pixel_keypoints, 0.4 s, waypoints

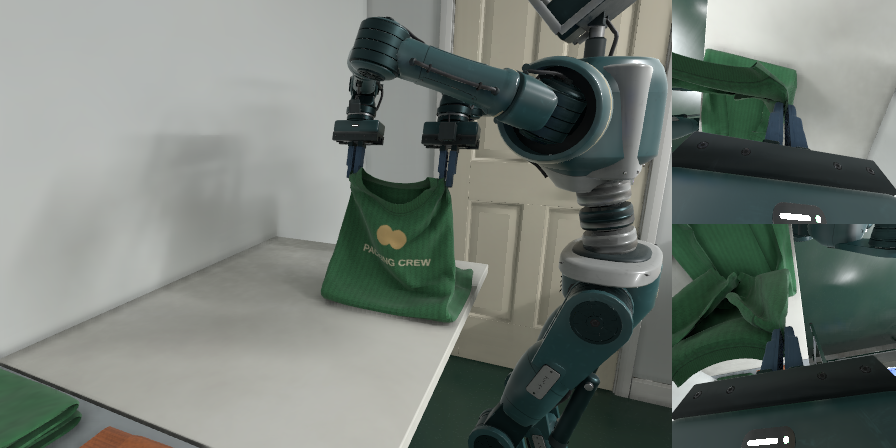R 229 -89 933, -12 99 -3, 89 10 -44, 5. L 41 -116 1035, -12 99 -4, -90 -10 43, 5. Base. Camera 1226, -1 -97 -24

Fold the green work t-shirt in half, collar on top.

R615356512604438507613439510 L525353511512427509524428506 B500501500
